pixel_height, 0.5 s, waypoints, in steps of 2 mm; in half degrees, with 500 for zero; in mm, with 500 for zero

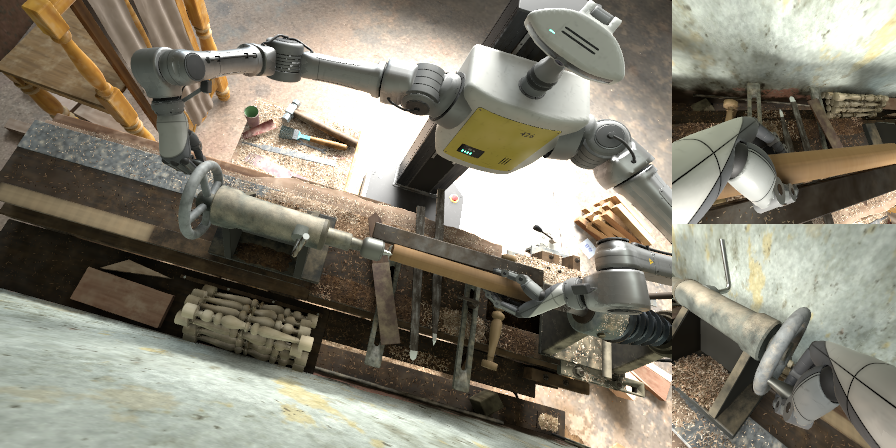R -246 757 374, 24 96 -12, -9 -10 -99, 0, tips 17 42 133, 18 53 134, 7 49 64, -11 46 60. L 469 748 113, -53 57 63, 19 -64 74, 27, tips 15 -29 134, 25 -76 137, 6 -69 135, -11 -64 131. Camera 1717, 11 95 31, 99 -11 0

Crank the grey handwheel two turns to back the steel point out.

R197209442501499499500t503527487i504479490m499499504 L493280485500500500484t501492498i499510497m500502500r500499500
